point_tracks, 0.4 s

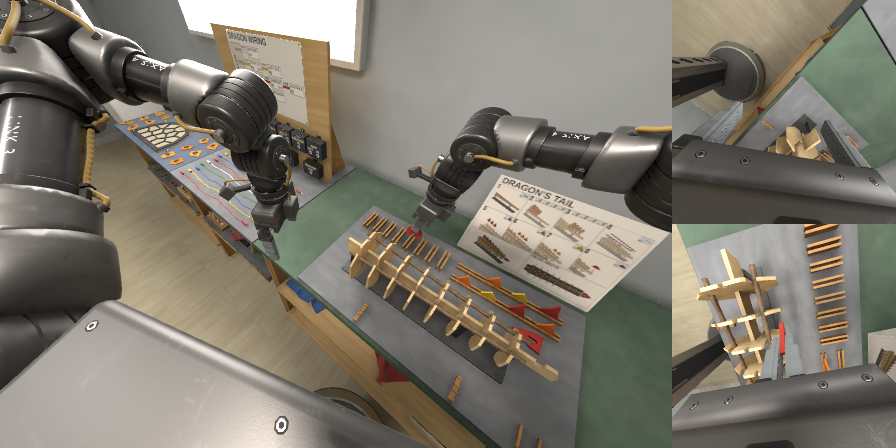R 228 7 626, -13 58 80, 64 -57 51, 5. L -124 25 529, 0 68 74, 19 -72 66, 110. Base. Camera 730, 0 -68 -74
0: (437.7, 196.4, 0.530)
1: (414.3, 228.1, 0.620)
2: (418.5, 222.9, 0.633)
10: (272.0, 194.3, 0.441)
11: (291.4, 214.3, 0.572)
12: (272.3, 256.0, 0.486)
base: (0.000, 0.000, 0.000)

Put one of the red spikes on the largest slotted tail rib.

0: (399.7, 182.5, 0.500)
1: (381.1, 217.4, 0.591)
2: (385.1, 213.2, 0.601)
10: (272.0, 194.3, 0.441)
11: (291.3, 214.3, 0.572)
12: (272.3, 256.1, 0.486)
